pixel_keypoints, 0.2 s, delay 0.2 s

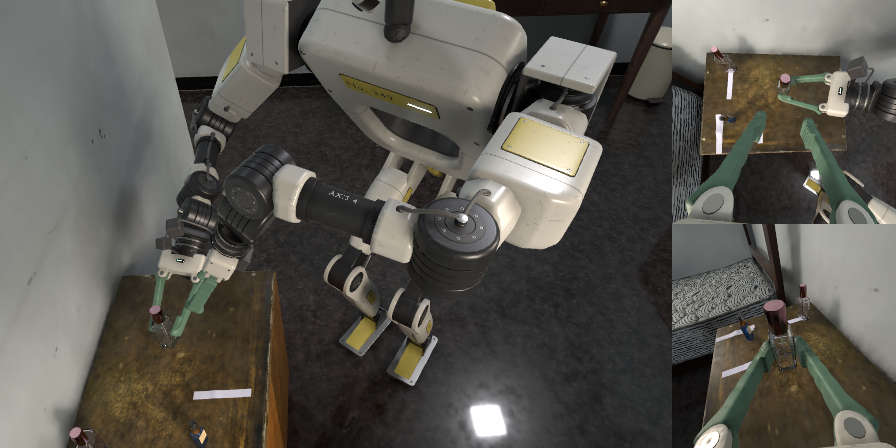R -357 217 1051, -18 93 -32, -98 -14 14, 31. L -252 123 939, -47 59 66, 12 -70 71, 56. Camera 1030, 0 -70 -71

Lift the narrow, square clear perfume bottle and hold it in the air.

R369564497362648497344643496 L365545514355574514341621516
